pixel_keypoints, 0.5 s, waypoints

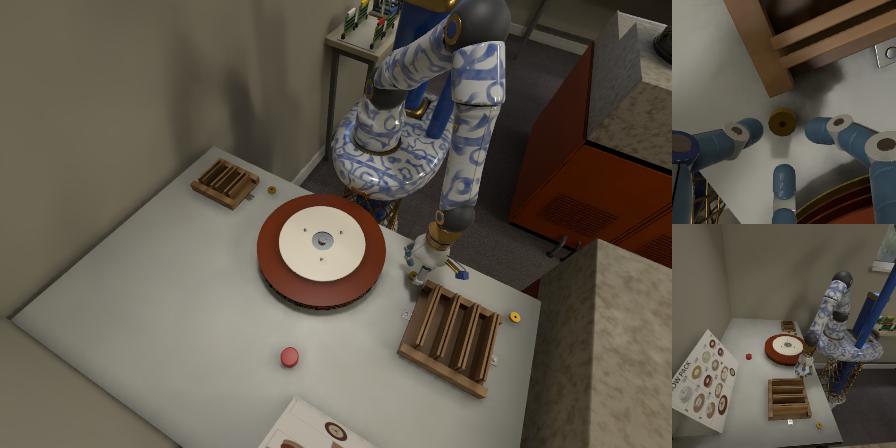R 223 123 852, -8 56 82, -98 9 -16, 36, tips 0 -26 146, 23 13 146, -23 13 146. Base. Camera 810, 8 -56 -82

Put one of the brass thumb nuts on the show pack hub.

R590543546588577534565571547t500499501i501501501m499500501 B500500500
